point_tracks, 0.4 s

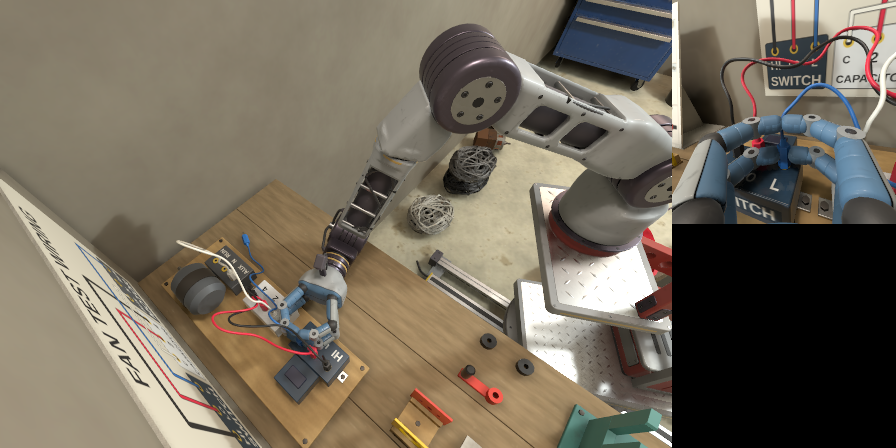R -69 205 565, -39 72 -57, -92 -27 28, 0, tips 18 -8 131, 18 5 131, -18 12 128, -18 -12 129. Base. Camera 655, -5 -59 -80
0: (323.7, 283.5, 0.634)
1: (300.7, 342.7, 0.563)
2: (290.6, 338.5, 0.568)
3: (0.018, -0.008, 0.131)
4: (0.018, 0.005, 0.131)
5: (-0.018, 0.012, 0.128)
6: (-0.018, -0.012, 0.129)
base: (0.000, 0.000, 0.000)

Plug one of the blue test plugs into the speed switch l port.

0: (323.9, 285.6, 0.640)
1: (301.3, 344.5, 0.569)
2: (291.3, 340.3, 0.575)
3: (0.018, -0.004, 0.128)
4: (0.018, -0.001, 0.127)
5: (-0.018, 0.008, 0.128)
6: (-0.018, -0.008, 0.128)
base: (0.000, 0.000, 0.001)
